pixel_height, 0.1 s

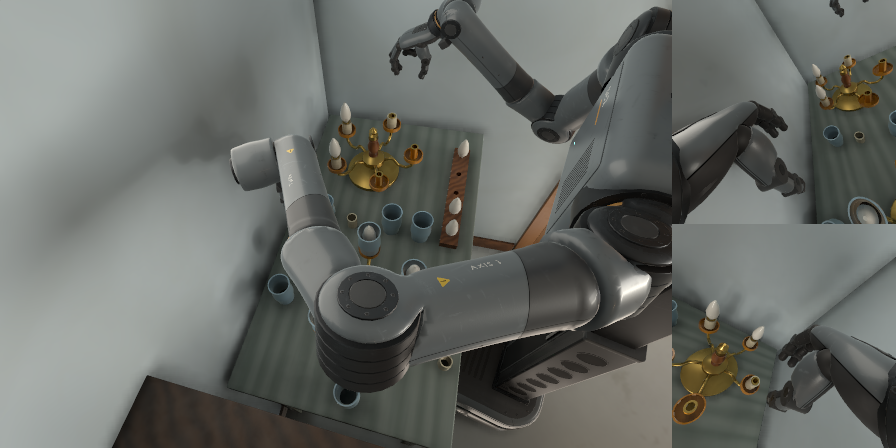R 142 689 887, 1 100 1, -89 0 46, 50, tips 17 13 123, 27 80 124, 6 80 125, -13 41 67. L -170 656 499, 0 100 0, 19 0 -98, 76, tips 16 0 124, 28 -93 125, 6 -93 125, -13 -40 67. Base. Camera 1018, -7 86 51, 100 8 0

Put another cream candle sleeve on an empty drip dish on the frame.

R409070331500500500501t500500500i500500500r500500500 L283184364500500500499t500500500i500500500m500501500r500500500 B500500499
